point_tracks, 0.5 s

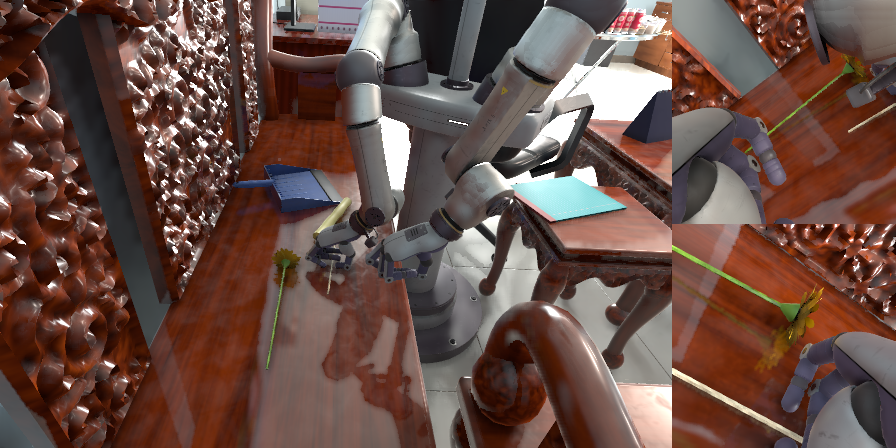R -14 118 1041, -6 82 56, -98 -16 13, 4, tips 17 32 113, 25 70 114, 6 37 99, -11 30 88. L 124 114 801, -5 82 57, 100 2 5, 9, tips 17 -29 113, 25 -73 114, 5 -36 99, -11 -31 88. Camera 679, 5 -82 -57
0: (332.1, 230.9, 0.974)
1: (334.2, 268.7, 1.040)
2: (325.1, 267.1, 1.043)
3: (0.017, 0.032, 0.113)
4: (0.025, 0.070, 0.114)
5: (0.006, 0.037, 0.099)
6: (-0.011, 0.030, 0.088)
10: (404.9, 230.9, 0.734)
11: (403.3, 279.1, 0.802)
12: (389.2, 278.9, 0.801)
13: (0.017, -0.029, 0.113)
14: (0.025, -0.073, 0.114)
15: (0.005, -0.036, 0.099)
16: (-0.011, -0.031, 0.088)

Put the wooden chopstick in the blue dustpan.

0: (332.1, 230.9, 0.974)
1: (333.4, 268.6, 1.040)
2: (326.0, 267.3, 1.043)
3: (0.017, 0.038, 0.113)
4: (0.023, 0.060, 0.114)
5: (0.005, 0.036, 0.099)
6: (-0.011, 0.031, 0.087)
10: (404.9, 231.0, 0.734)
11: (403.4, 279.1, 0.802)
12: (389.2, 278.9, 0.801)
14: (0.025, -0.072, 0.114)
15: (0.005, -0.037, 0.098)
